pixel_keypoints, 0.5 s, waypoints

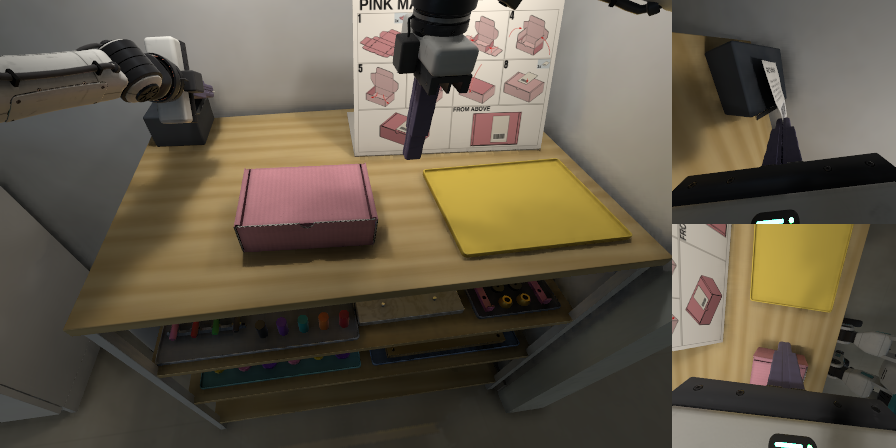R 118 -114 488, 0 67 74, 13 74 -66, 0. L -276 -281 672, 1 -30 95, -4 -95 -30, 0. Head -8 48. Camera 424, 0 -67 -74

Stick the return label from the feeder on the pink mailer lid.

R592268500573381503577395497 L334277418373281429374293427 E500500
